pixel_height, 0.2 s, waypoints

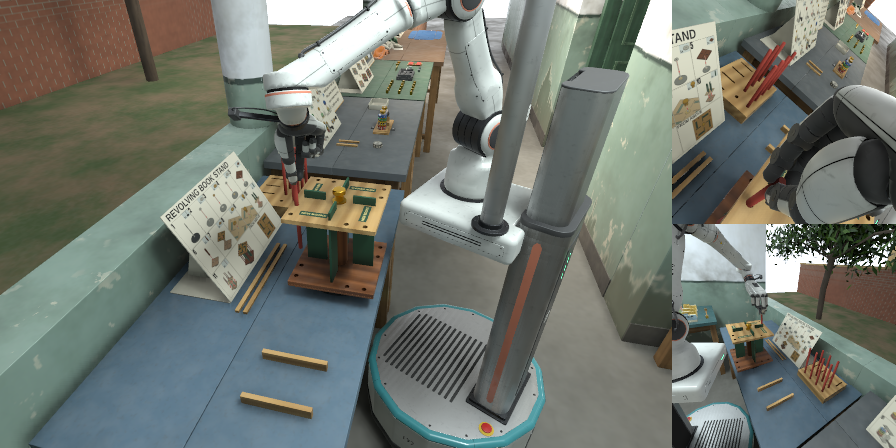R -113 465 932, -2 100 5, 5 -5 100, 0, tips 21 57 176, 34 77 178, 8 77 177, -14 60 80, -31 60 72. Base. Camera 816, -1 55 84, 100 1 0

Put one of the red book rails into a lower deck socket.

R293184322500500500501t501509498i499495498m500497499r500500500l501499500 B500500500
